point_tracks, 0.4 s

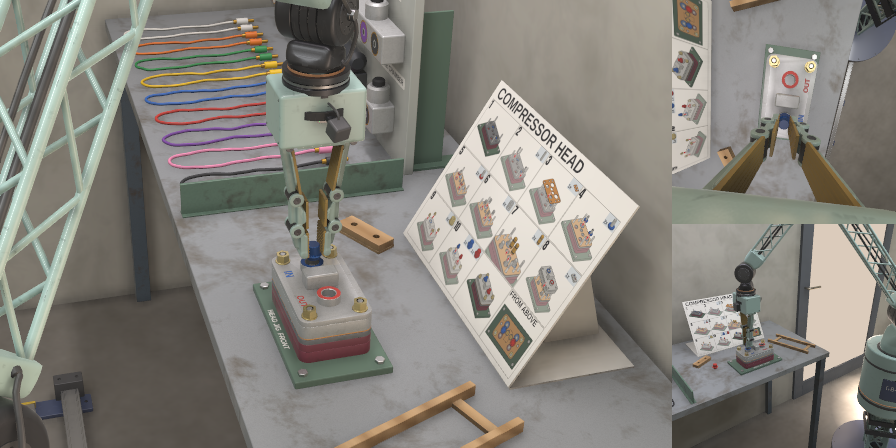R -33 20 1553, -3 87 50, -96 12 -27, 19. Base. Camera 930, 3 -86 -50
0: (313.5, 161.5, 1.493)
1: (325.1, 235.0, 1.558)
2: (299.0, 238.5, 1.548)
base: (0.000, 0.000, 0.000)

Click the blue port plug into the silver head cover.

0: (312.6, 166.3, 1.497)
1: (323.0, 239.6, 1.562)
2: (299.4, 242.8, 1.552)
